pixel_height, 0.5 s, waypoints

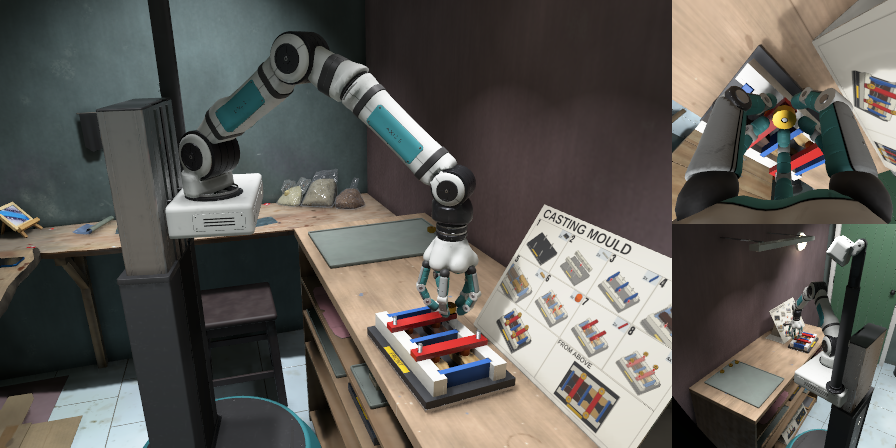R 215 498 911, 1 100 0, 19 0 -98, 38, tips 0 -27 147, 26 -8 147, 16 22 146, -16 22 146, -26 -9 146. Base. Camera 584, -1 33 94, 100 3 0

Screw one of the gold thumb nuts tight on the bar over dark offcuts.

R448303086499379501501t500500499i501499499m500500500r499501500l499500500 B500500500
